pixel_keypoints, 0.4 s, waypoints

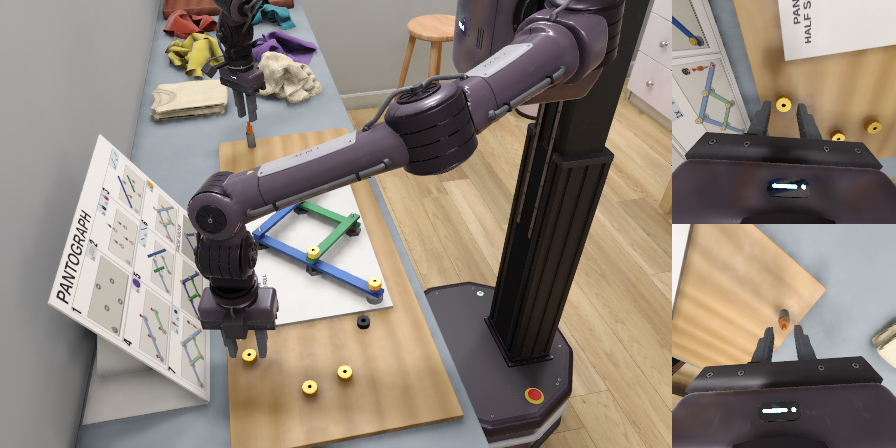R -221 -274 1383, 3 78 63, -77 -38 51, 29. L -142 202 897, 3 77 63, 100 0 -5, 37. Base. Camera 1541, -3 -77 -63

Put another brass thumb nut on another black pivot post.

R404267500 L403619513430693512395693512 B500500500
